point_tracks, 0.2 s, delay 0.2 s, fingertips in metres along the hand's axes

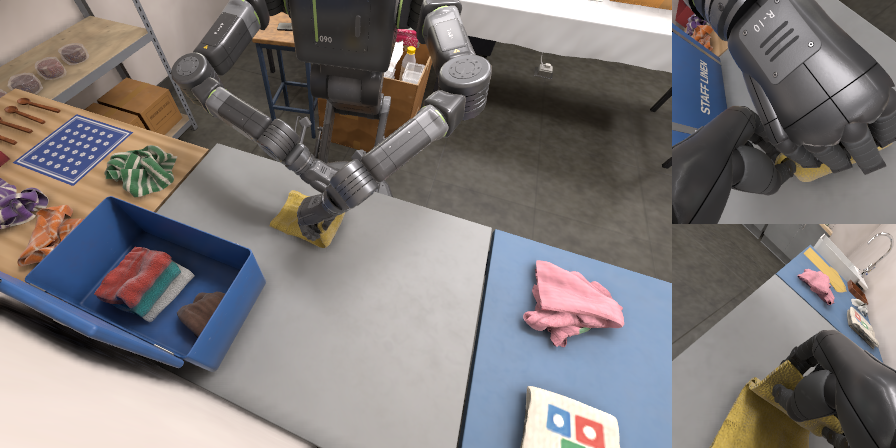R 1 -65 827, 13 57 81, 94 19 -29, 3, tips 16 42 122, 20 61 126, 3 59 126, -13 54 122, -28 55 109. L -34 7 779, 13 58 81, 94 19 -29, 0, tips 16 -42 123, 20 -58 126, 4 -54 125, -13 -50 122, -28 -52 109. Base. Camera 1514, 0 -54 -84
0: (328.8, 165.7, 0.730)
1: (331.4, 197.8, 0.830)
2: (339.6, 199.2, 0.824)
3 thumb: (0.016, 0.042, 0.122)
4 index: (0.020, 0.061, 0.126)
5 middle: (0.003, 0.059, 0.126)
6 ring: (-0.013, 0.054, 0.122)
7 little: (-0.028, 0.055, 0.109)
10: (312.0, 194.3, 0.683)
11: (324.9, 226.4, 0.777)
12: (317.5, 224.9, 0.782)
13 thumb: (0.016, -0.042, 0.123)
14 index: (0.020, -0.058, 0.126)
15 middle: (0.004, -0.054, 0.125)
16 ring: (-0.013, -0.050, 0.122)
17 little: (-0.028, -0.052, 0.109)
base: (0.000, 0.000, 0.000)

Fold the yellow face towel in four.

0: (312.9, 161.3, 0.741)
1: (320.3, 194.2, 0.838)
2: (327.2, 195.3, 0.832)
3 thumb: (0.018, 0.060, 0.114)
4 index: (0.020, 0.045, 0.120)
5 middle: (0.004, 0.051, 0.122)
6 ring: (-0.013, 0.053, 0.122)
7 little: (-0.028, 0.056, 0.109)
10: (294.5, 189.0, 0.694)
11: (312.0, 221.8, 0.785)
12: (304.9, 220.5, 0.792)
13 thumb: (0.018, -0.063, 0.114)
14 index: (0.020, -0.042, 0.120)
15 middle: (0.005, -0.049, 0.122)
